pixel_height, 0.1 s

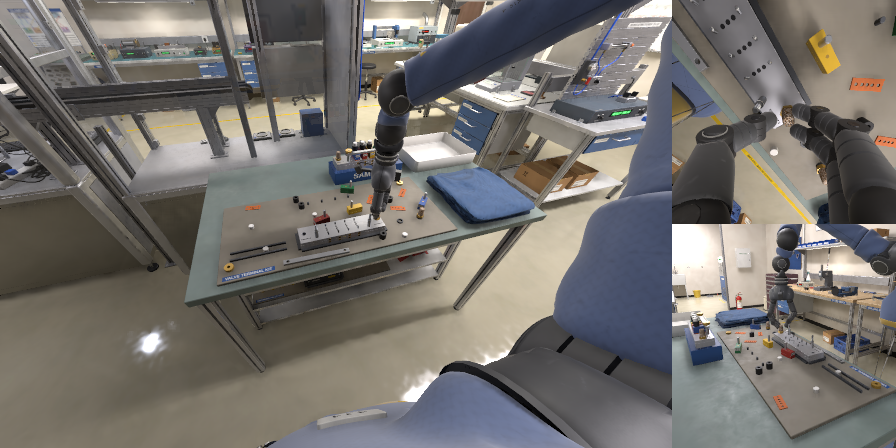R 137 497 581, 0 100 0, 32 0 95, 18, tips 0 -21 176, 15 19 178, -15 19 178. Base. Head -19 44. Camera 586, 0 70 72, 100 0 0

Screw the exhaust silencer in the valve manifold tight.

R377208088500500500499t500502500i500498500m500498500 B500500500
